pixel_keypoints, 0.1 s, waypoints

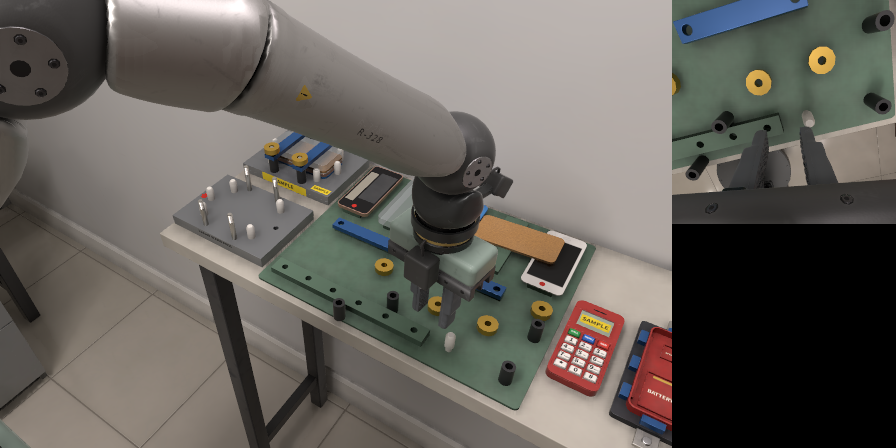R 117 101 671, 3 75 66, 71 44 -54, 28. Base. Camera 1439, -4 -75 -66

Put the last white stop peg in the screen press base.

R627532483599625485632658485 B500500500
